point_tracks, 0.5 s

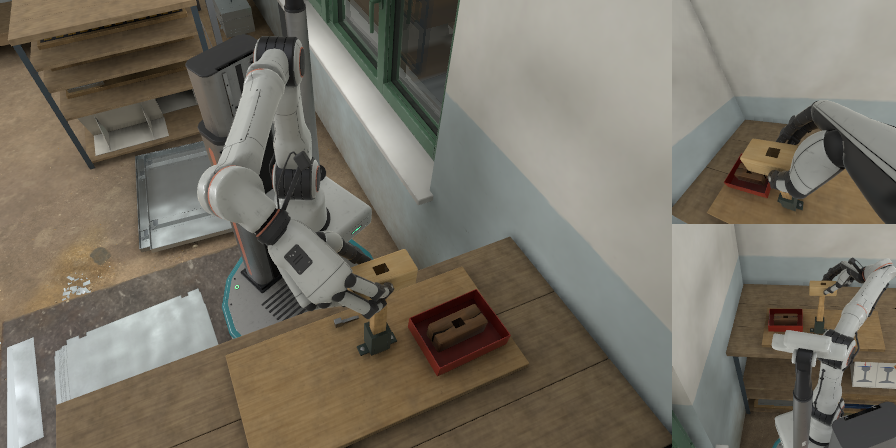R 66 96 838, 66 26 71, 37 71 -60, 46, tips 21 29 177, 33 97 178, 8 97 178, -15 61 80, -31 59 72. Camera 1031, -4 -63 -78
0: (327.0, 263.8, 0.753)
1: (364.5, 262.8, 0.857)
2: (380.0, 291.4, 0.818)
3: (0.021, 0.029, 0.177)
4: (0.033, 0.097, 0.178)
5: (0.008, 0.097, 0.178)
6: (-0.015, 0.061, 0.080)
7: (-0.031, 0.059, 0.072)

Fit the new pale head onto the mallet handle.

0: (327.4, 267.5, 0.762)
1: (366.1, 269.1, 0.862)
2: (378.0, 291.2, 0.831)
3: (0.024, 0.061, 0.169)
4: (0.031, 0.081, 0.174)
5: (0.008, 0.080, 0.172)
6: (-0.015, 0.061, 0.079)
7: (-0.030, 0.059, 0.072)
